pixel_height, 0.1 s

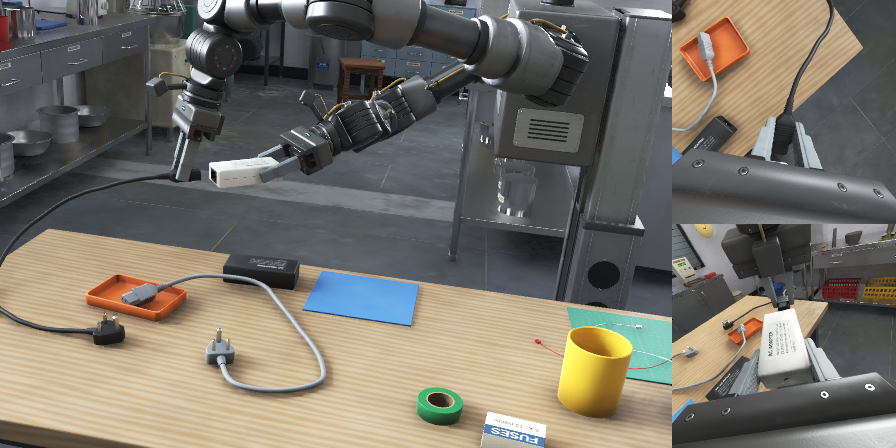R -108 412 1307, -83 35 -44, -46 0 89, 55. L -239 405 1250, -24 96 -12, -42 1 91, 25. Camera 555, 3 36 93, 100 -7 0

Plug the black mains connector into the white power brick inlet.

R257168144500507501490 L188170149500500500475
